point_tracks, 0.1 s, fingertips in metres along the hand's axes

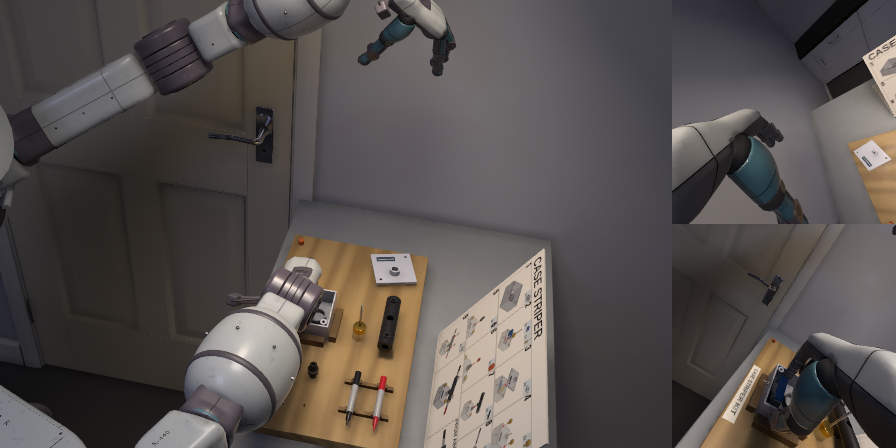R -70 158 1513, -1 60 80, 21 -78 58, 35, tips 22 21 153, 21 99 154, 9 54 86. L 123 -301 1469, -27 52 81, -95 -4 -30, 119, tips 21 14 152, 30 -130 154, 6 -130 154. Base. Camera 1157, 6 -78 -63
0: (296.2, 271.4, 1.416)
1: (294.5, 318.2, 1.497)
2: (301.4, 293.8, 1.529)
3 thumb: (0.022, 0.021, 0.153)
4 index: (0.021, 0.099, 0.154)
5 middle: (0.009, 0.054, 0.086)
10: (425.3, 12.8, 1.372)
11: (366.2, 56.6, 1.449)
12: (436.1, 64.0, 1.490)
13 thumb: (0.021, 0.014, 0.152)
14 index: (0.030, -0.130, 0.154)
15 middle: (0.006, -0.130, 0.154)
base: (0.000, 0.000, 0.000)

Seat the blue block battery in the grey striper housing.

0: (295.9, 271.7, 1.418)
1: (295.1, 315.2, 1.502)
2: (300.0, 297.8, 1.525)
3 thumb: (0.022, 0.042, 0.149)
4 index: (0.024, 0.077, 0.151)
5 middle: (0.009, 0.054, 0.082)
10: (425.2, 12.7, 1.372)
11: (366.1, 56.5, 1.449)
12: (436.0, 63.9, 1.490)
13 thumb: (0.021, 0.013, 0.152)
